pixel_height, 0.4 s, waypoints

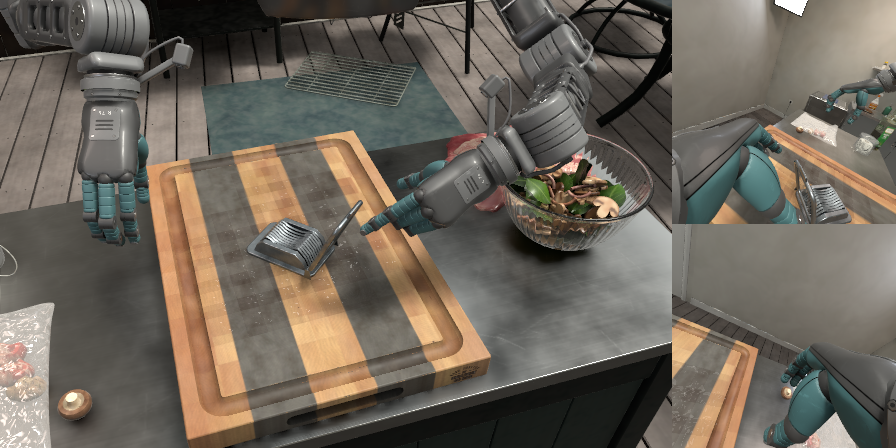R -247 515 607, 0 100 1, 0 1 -100, 63, tips 15 11 126, 21 87 126, 4 91 125, -12 90 122. L 70 542 653, -69 62 37, 48 1 87, 66, tips 15 9 124, 16 -102 125, 6 -44 74, -10 -40 66. Base. Camera 723, 0 66 75, 100 0 0

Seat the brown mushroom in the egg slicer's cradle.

R096279156500513500497t499494499i500501500m500497499r500499500 L421196188485500472499t500499500i500499500m500500500r500500500 B500500500
